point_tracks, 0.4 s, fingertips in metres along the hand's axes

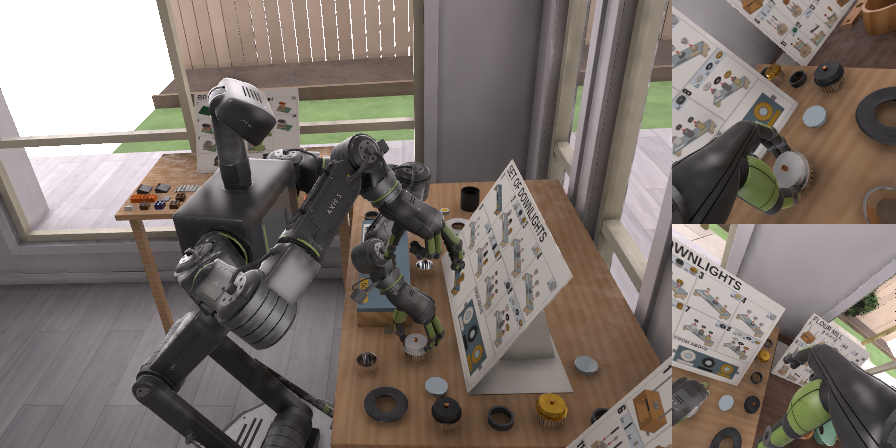R 151 59 999, 8 85 52, 96 8 -27, 96, tips 15 -12 123, 23 106 124, 6 106 125, -11 40 76, -21 39 79. L 177 258 1249, 10 84 53, -88 -18 44, 43, tips 15 -18 124, 24 -75 125, 6 -77 125, -9 -41 58, -21 -41 53. Base. Camera 1752, -8 -85 -52
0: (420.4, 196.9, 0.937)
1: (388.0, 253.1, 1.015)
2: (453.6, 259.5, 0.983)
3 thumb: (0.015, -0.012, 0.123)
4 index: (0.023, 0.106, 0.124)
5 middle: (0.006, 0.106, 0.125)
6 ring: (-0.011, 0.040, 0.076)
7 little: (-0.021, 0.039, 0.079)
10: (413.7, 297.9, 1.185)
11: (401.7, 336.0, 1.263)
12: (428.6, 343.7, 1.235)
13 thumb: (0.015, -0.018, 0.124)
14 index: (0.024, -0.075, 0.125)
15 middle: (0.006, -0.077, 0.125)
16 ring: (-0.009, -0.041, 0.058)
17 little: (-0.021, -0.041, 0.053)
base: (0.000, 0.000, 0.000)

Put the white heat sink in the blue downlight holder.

0: (422.6, 199.7, 0.935)
1: (391.6, 256.0, 1.012)
2: (453.9, 262.1, 0.982)
3 thumb: (0.015, -0.004, 0.124)
4 index: (0.024, 0.094, 0.125)
5 middle: (0.006, 0.097, 0.125)
6 ring: (-0.010, 0.040, 0.066)
7 little: (-0.021, 0.039, 0.059)
10: (413.4, 296.8, 1.184)
11: (404.4, 335.8, 1.258)
12: (425.0, 341.7, 1.237)
13 thumb: (0.016, -0.036, 0.121)
14 index: (0.023, -0.067, 0.124)
15 middle: (0.006, -0.067, 0.122)
16 ring: (-0.010, -0.041, 0.057)
17 little: (-0.021, -0.041, 0.052)
